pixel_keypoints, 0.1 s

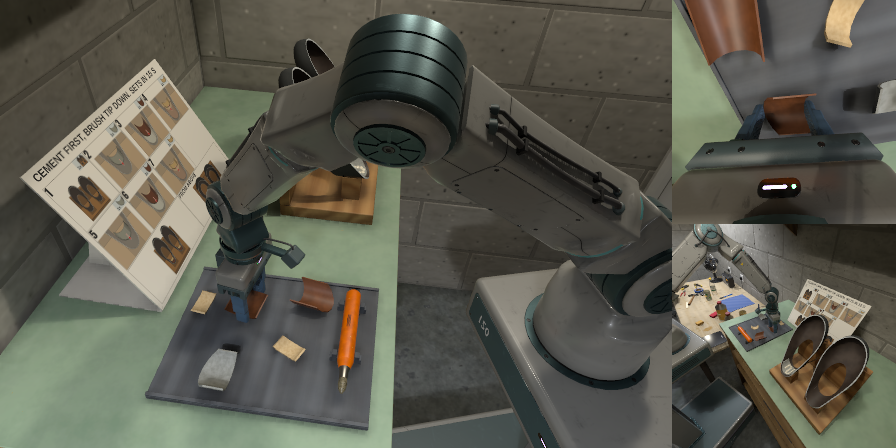R -148 132 811, -3 74 67, -29 63 -72, 58. Camera 665, 4 -75 -66

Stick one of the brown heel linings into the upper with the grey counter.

R408523481424577481406623485
